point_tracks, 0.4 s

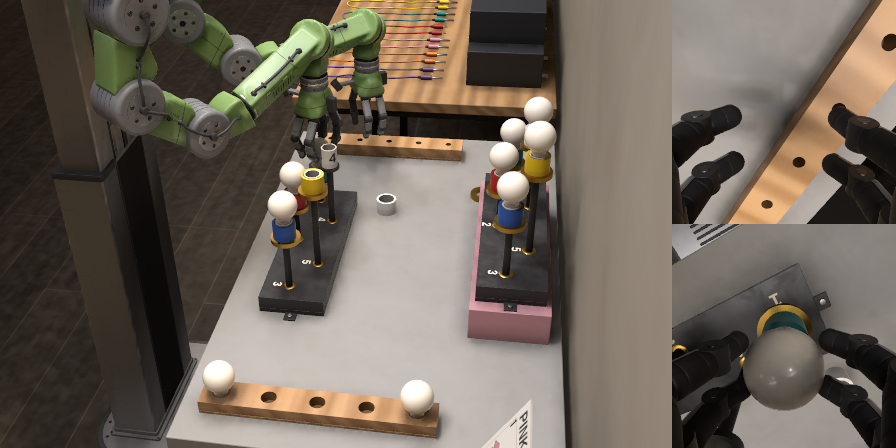R -40 -166 1961, 3 83 56, 57 -47 67, 46, tips 19 -31 146, 18 31 147, -18 31 147, -18 -31 147. L 78 -243 2192, 4 83 56, -33 -52 79, 57, tips 19 37 146, 18 -37 146, -18 -37 146, -18 37 146. Base. Camera 1121, -4 -83 -56
0: (314.1, 98.0, 1.894)
1: (307.7, 153.8, 1.939)
2: (325.4, 141.2, 1.983)
3: (0.019, -0.031, 0.146)
4: (0.018, 0.031, 0.147)
5: (-0.018, 0.031, 0.147)
6: (-0.018, -0.031, 0.147)
10: (366.0, 79.2, 2.125)
11: (361.2, 117.4, 2.223)
12: (372.4, 130.9, 2.161)
13: (0.019, 0.037, 0.146)
14: (0.018, -0.037, 0.146)
15: (-0.018, -0.037, 0.146)
16: (-0.018, 0.037, 0.146)
base: (0.000, 0.000, 0.000)

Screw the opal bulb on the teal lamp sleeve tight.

0: (314.4, 98.2, 1.895)
1: (321.2, 154.8, 1.934)
2: (312.6, 140.9, 1.988)
4: (0.018, 0.032, 0.147)
5: (-0.018, 0.032, 0.147)
10: (365.9, 79.2, 2.125)
11: (361.2, 117.4, 2.223)
12: (372.4, 130.9, 2.161)
13: (0.018, 0.036, 0.146)
